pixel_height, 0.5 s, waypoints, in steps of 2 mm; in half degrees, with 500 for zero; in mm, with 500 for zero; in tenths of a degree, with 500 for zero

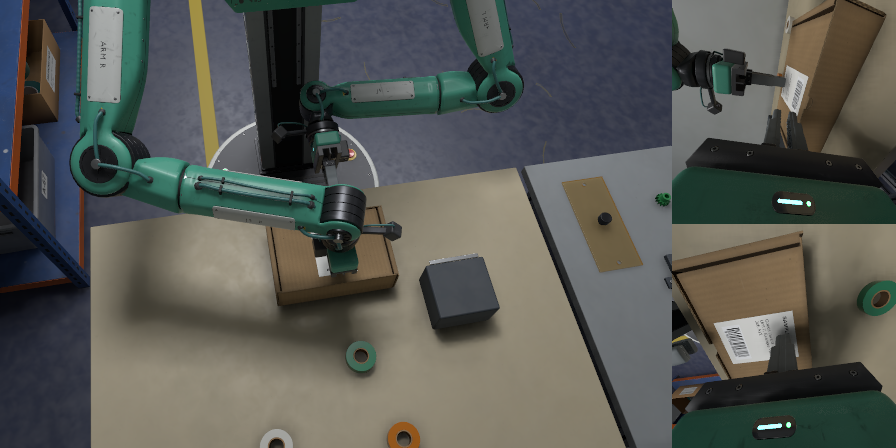R 57 994 419, 1 100 1, 19 1 -98, 0. L 53 977 551, 20 24 -95, -5 97 23, 10. Base. Camera 1860, 5 89 45, 100 -6 0

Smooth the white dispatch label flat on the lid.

R332248428500500500500 L378175464519500504540 B500500500
